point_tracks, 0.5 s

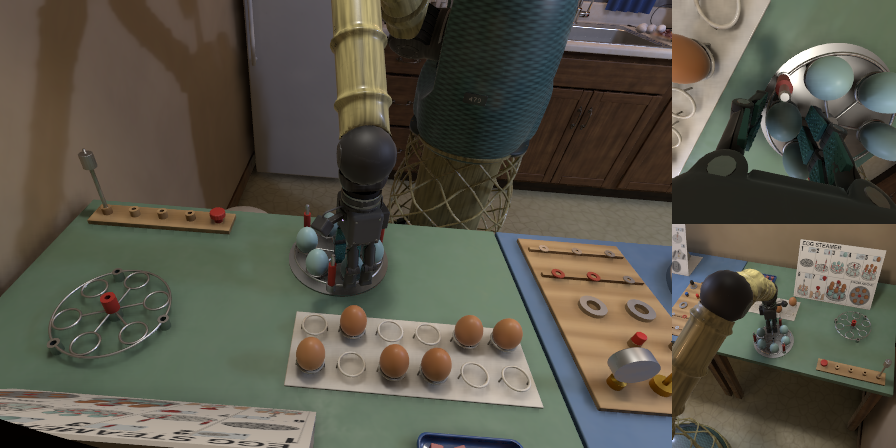R 30 77 707, -6 77 64, -28 -62 73, 53. Base. Camera 541, 6 -78 -62
0: (357.7, 213.7, 0.631)
1: (357.6, 279.4, 0.681)
2: (345.3, 251.5, 0.734)
base: (0.000, 0.000, 0.000)

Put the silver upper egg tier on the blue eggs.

0: (359.9, 198.3, 0.612)
1: (359.7, 267.0, 0.662)
2: (346.9, 239.3, 0.715)
